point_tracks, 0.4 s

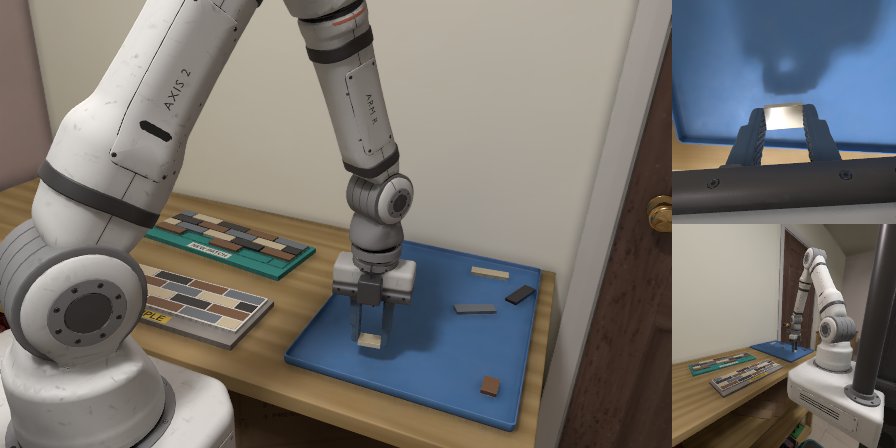R 52 163 835, -3 91 42, 97 12 -20, 33. Base. Camera 549, 4 -91 -42
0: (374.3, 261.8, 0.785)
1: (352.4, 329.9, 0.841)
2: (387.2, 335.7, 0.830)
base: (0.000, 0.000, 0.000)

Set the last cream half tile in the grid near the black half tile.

0: (337.4, 229.1, 0.864)
1: (328.5, 294.3, 0.917)
2: (340.4, 296.9, 0.911)
base: (0.000, 0.000, 0.001)
